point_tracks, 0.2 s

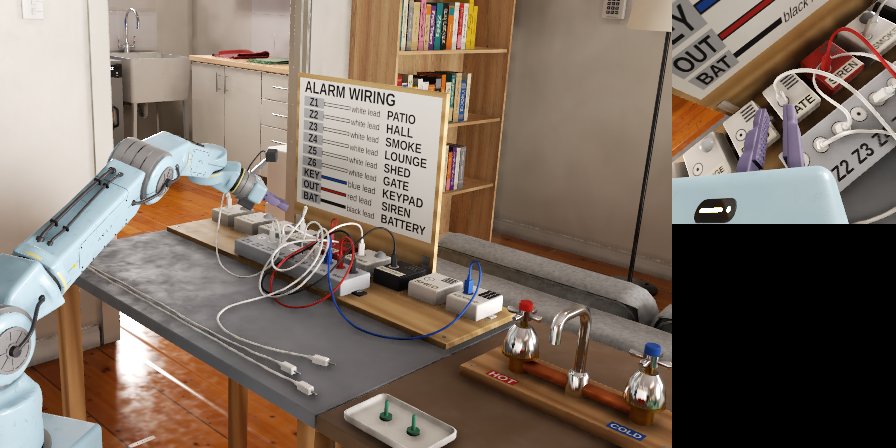R -121 -42 1737, 82 45 35, 23 30 -93, 17. Base. Camera 1344, 4 -96 -28
0: (235.1, 179.0, 1.695)
1: (279.9, 202.0, 1.754)
2: (282.6, 206.4, 1.720)
base: (0.000, 0.000, 0.000)

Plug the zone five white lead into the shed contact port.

0: (230.5, 167.6, 1.662)
1: (276.4, 192.0, 1.719)
2: (277.3, 198.5, 1.686)
